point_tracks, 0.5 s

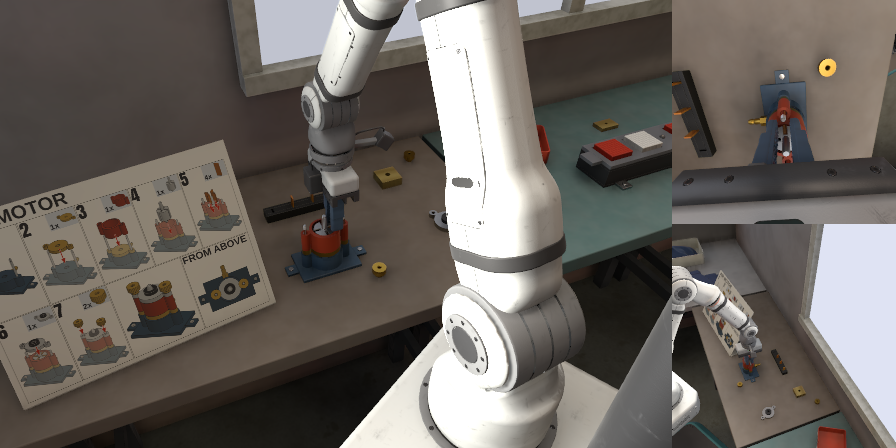R -3 -8 939, 2 76 65, 37 60 -71, 14. Camera 698, -3 -76 -65
0: (331.3, 160.5, 0.861)
1: (329.7, 212.7, 0.951)
2: (336.9, 224.3, 0.927)

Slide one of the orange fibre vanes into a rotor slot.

0: (330.8, 149.8, 0.848)
1: (329.2, 203.8, 0.938)
2: (336.6, 215.3, 0.914)
